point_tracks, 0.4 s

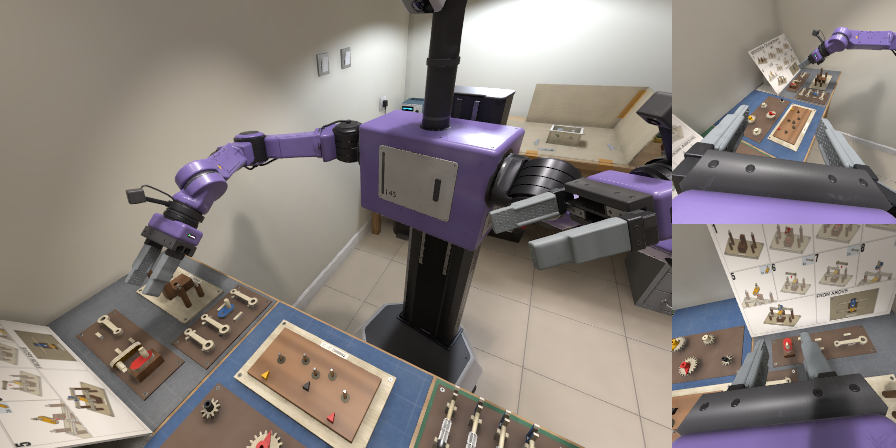R -343 106 536, -39 89 -23, -85 -25 46, 46. L 205 11 331, -92 31 22, 12 -31 94, 94. Base. Camera 537, -7 -82 -57
0: (178.0, 222.7, 0.564)
1: (154.3, 288.8, 0.521)
2: (133.8, 276.2, 0.551)
10: (644.6, 196.9, 0.305)
11: (499.4, 218.1, 0.385)
12: (548.4, 253.8, 0.278)
base: (0.000, 0.000, 0.000)

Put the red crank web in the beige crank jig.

0: (176.6, 268.2, 0.582)
1: (150.8, 335.5, 0.534)
2: (131.0, 320.7, 0.565)
10: (644.7, 196.9, 0.305)
11: (499.4, 218.0, 0.385)
12: (548.4, 253.7, 0.277)
